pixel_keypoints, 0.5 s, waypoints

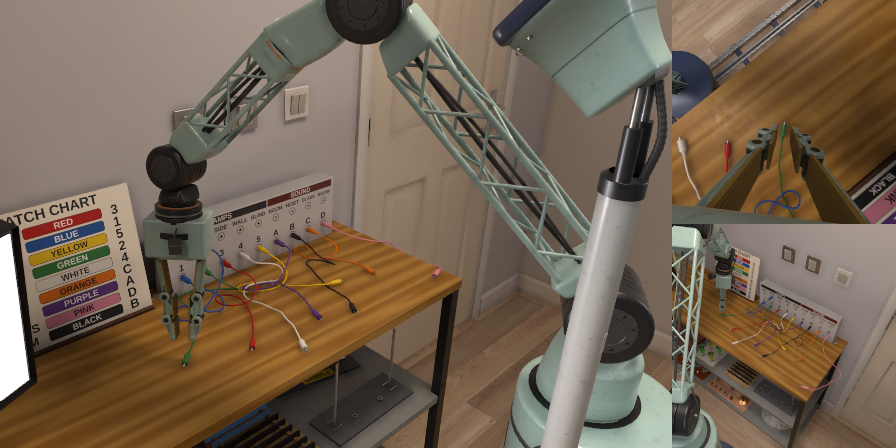R -310 210 1313, -4 95 31, -100 -4 2, 25. Camera 849, 4 -90 -43

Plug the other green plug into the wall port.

R349608524361686523340685523
